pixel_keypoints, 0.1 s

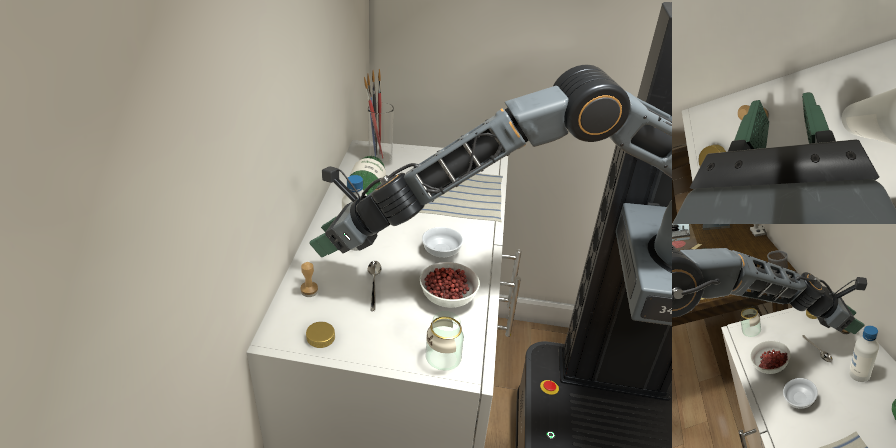R -19 29 1164, -67 38 64, 40 -54 74, 44. Camera 790, -4 -81 -58

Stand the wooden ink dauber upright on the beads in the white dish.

R536484491485535492499507492
